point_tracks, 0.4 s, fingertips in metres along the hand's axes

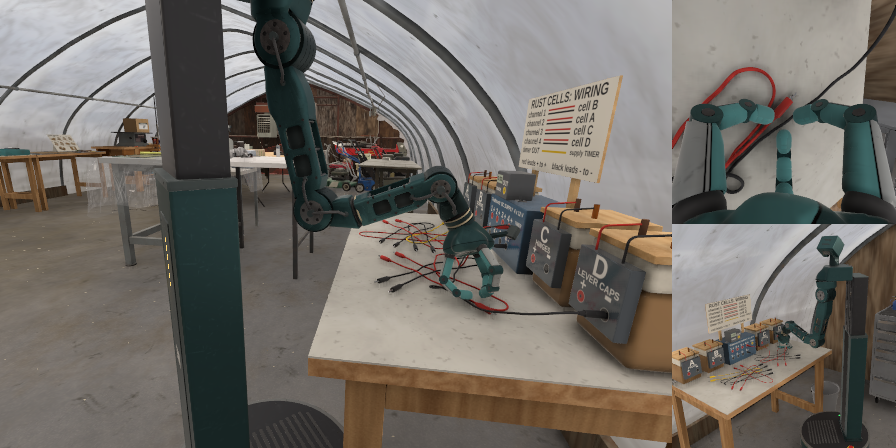R 287 148 666, 12 95 -28, -71 -11 -69, 25, tips 0 -21 137, 18 10 136, -18 10 136. Base. Camera 327, 2 -97 -25
0: (465.6, 239.0, 0.699)
1: (483.9, 297.0, 0.682)
2: (474.5, 297.9, 0.651)
3 thumb: (0.000, -0.021, 0.137)
4 index: (0.018, 0.010, 0.136)
5 middle: (-0.018, 0.010, 0.136)
base: (0.000, 0.000, 0.000)

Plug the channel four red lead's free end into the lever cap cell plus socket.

0: (466.0, 248.3, 0.701)
1: (484.4, 306.5, 0.682)
2: (474.5, 307.7, 0.652)
4 index: (0.018, 0.010, 0.137)
5 middle: (-0.018, 0.011, 0.137)
